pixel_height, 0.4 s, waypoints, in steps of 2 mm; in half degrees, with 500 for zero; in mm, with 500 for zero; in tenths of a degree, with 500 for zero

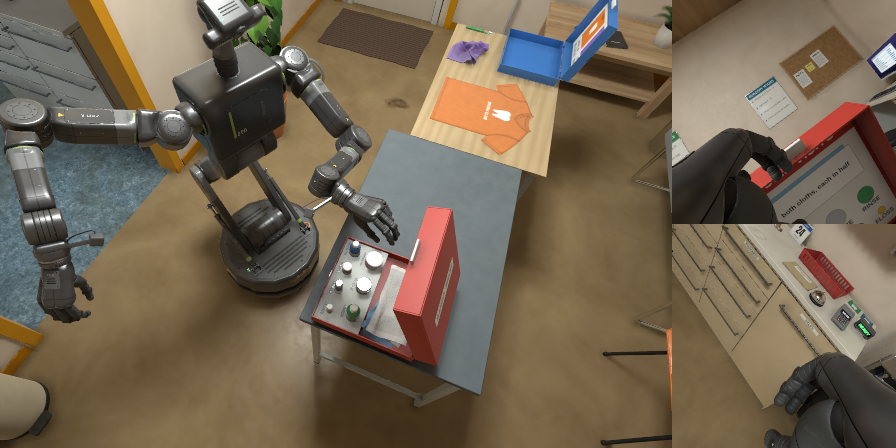R -579 887 302, 1 100 0, 3 0 -100, 24, tips 15 27 124, 21 67 125, 4 66 125, -12 67 122, -28 69 109. L 154 839 472, 59 67 -45, -53 74 41, 48, tips 15 -15 124, 24 -78 126, 6 -77 125, -10 -40 66, -21 -39 60. Base. Camera 1949, 3 85 52, 100 -3 0

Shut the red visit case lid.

R085303531500499500499t500500500i500501500m500500500r499500500l501500500 L407245574500486499496t499498500i500503499m500501500r500500500l500499500 B500500500
